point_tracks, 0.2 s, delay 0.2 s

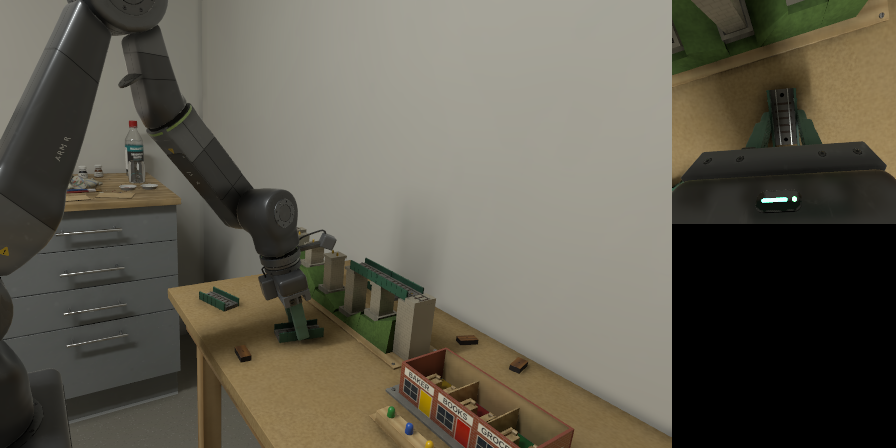R -69 186 833, 18 92 34, 37 26 -89, 37. Base. Camera 419, 6 -96 -26
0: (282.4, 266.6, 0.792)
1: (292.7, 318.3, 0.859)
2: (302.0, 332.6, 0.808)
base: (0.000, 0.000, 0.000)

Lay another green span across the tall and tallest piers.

0: (288.5, 241.2, 0.788)
1: (300.0, 298.3, 0.841)
2: (304.7, 302.6, 0.824)
